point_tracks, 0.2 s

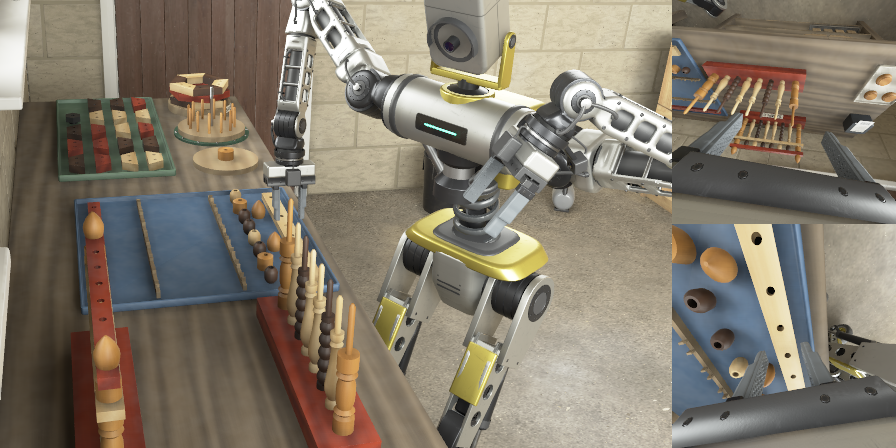R -108 -23 2037, -2 95 30, 96 -7 28, 46. L 215 -21 1298, -58 76 29, 11 43 -90, 110. Base. Camera 918, 6 -90 -43
0: (288.5, 162.0, 2.001)
1: (274.0, 213.8, 2.028)
2: (302.1, 211.9, 2.046)
10: (534.8, 144.3, 1.263)
11: (494.1, 228.2, 1.239)
12: (471.0, 191.3, 1.356)
base: (0.000, 0.000, 0.000)

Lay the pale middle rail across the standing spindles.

0: (288.5, 162.1, 2.001)
1: (274.1, 213.8, 2.028)
2: (302.2, 212.0, 2.046)
10: (534.7, 144.2, 1.263)
11: (494.0, 228.1, 1.239)
12: (470.9, 191.2, 1.356)
